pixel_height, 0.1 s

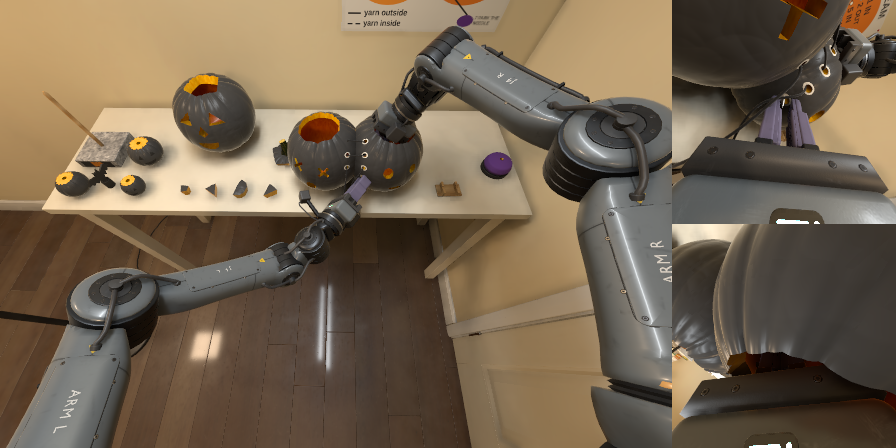R 87 518 484, -52 84 -10, 85 52 -6, 4. L 67 544 398, 58 -1 82, 42 -85 -31, 13. Base. Camera 631, 0 89 46, 100 0 0

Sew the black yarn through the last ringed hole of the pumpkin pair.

R368151112499500501496 L361182087 B500500500
